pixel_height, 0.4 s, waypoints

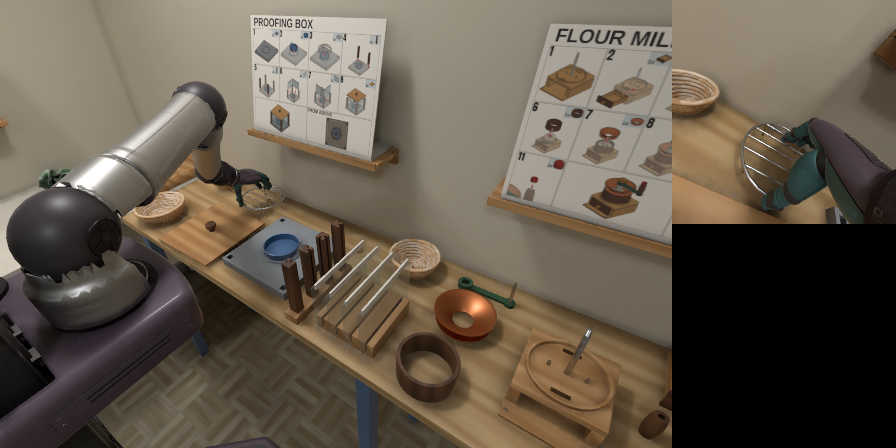R -330 634 1071, 2 97 25, 60 -21 77, 87, tips 15 -6 124, 20 92 128, 4 99 125, -12 100 121, -28 100 105. Base. Camera 702, -4 59 81, 100 6 0

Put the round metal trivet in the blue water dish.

R252196056500499500501t500500500i500504498m500500500l500500500 B500500500
